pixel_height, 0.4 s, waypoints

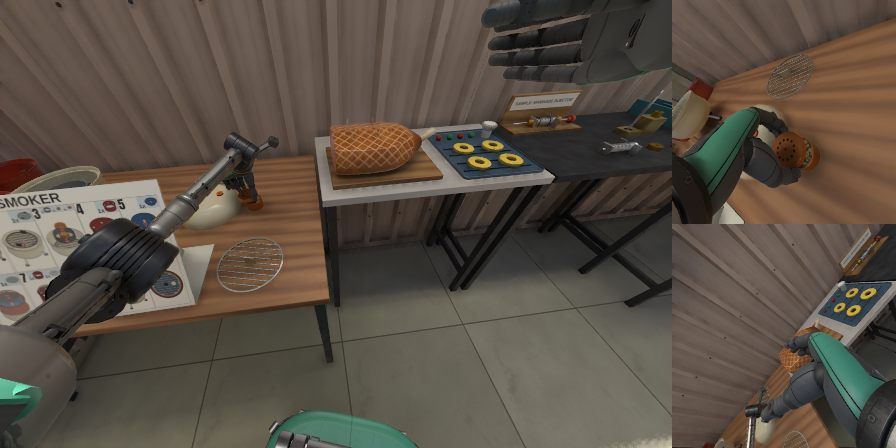R 167 26 302, -83 16 53, 55 18 81, 96, tips 15 -12 123, 21 106 124, 4 106 125, -13 107 122, -28 104 102. L -304 448 588, -1 100 0, 75 0 -66, 57, tips 15 -11 124, 23 -83 126, 6 -83 126, -10 -43 55, -22 -42 51. Base. Head 10 36. Camera 508, -2 72 70, 100 3 0

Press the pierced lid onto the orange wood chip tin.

R501023482500500500500 L248194050500500500485t500488499i500507499m499505498r500501501l500500500 B500500500
